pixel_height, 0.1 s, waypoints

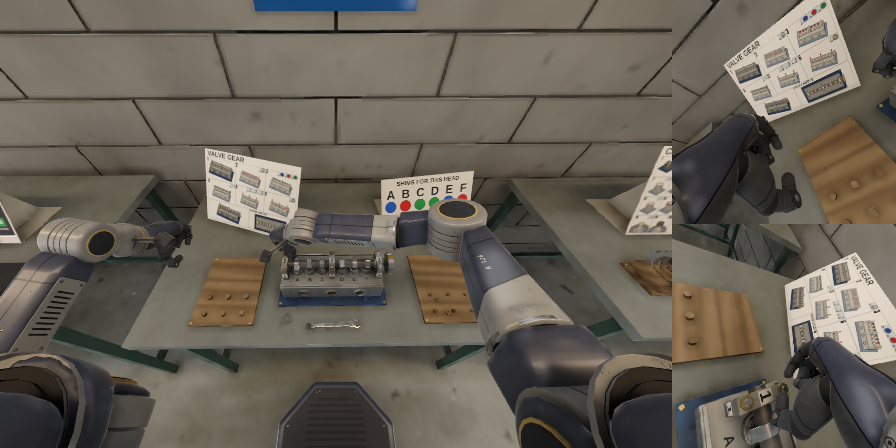R -161 596 394, 0 100 0, -73 0 69, 10, tips 15 29 107, 18 64 108, 6 43 74, -10 40 66, -22 39 60. L -402 500 334, 0 100 0, 1 0 -100, 20, tips 17 -22 106, 17 -72 108, 6 -43 74, -10 -40 66, -22 -39 60. Base. Head 0 49. Camera 742, 0 76 66, 100 0 0

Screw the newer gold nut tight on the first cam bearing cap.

R285253147500501499499t502501500i500500500m500500500r500500499l501501499 L183252242500500500501t500500500i500499500m500500500r500500500l500500500 B500500501 E498500
